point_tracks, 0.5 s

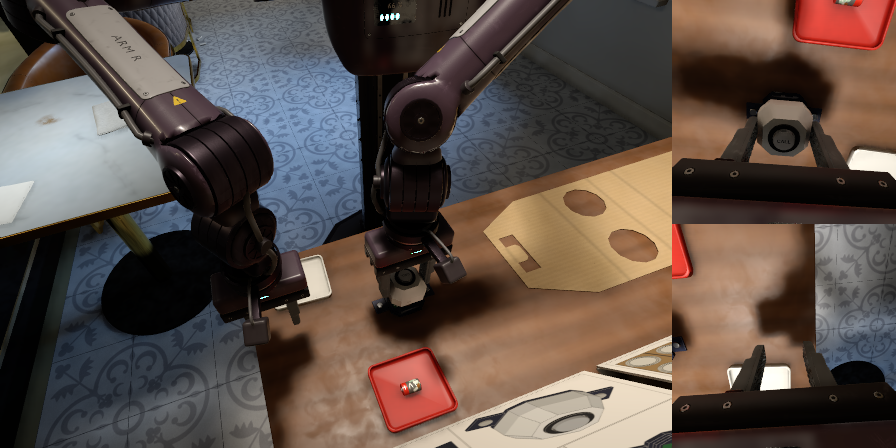R -86 141 532, 9 66 75, -95 28 -14, 42. L 107 90 571, 9 66 74, -95 29 -15, 57. Base. Camera 544, -9 -66 -75
0: (255.5, 274.2, 0.442)
1: (296.5, 313.1, 0.536)
2: (255.1, 326.7, 0.528)
10: (408.2, 231.0, 0.482)
11: (380.4, 288.5, 0.566)
12: (425.9, 273.2, 0.577)
base: (0.000, 0.000, 0.000)

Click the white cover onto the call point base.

0: (255.6, 274.2, 0.442)
1: (296.6, 313.1, 0.536)
2: (255.2, 326.7, 0.528)
10: (407.4, 241.2, 0.498)
11: (383.3, 294.7, 0.582)
12: (422.1, 281.5, 0.592)
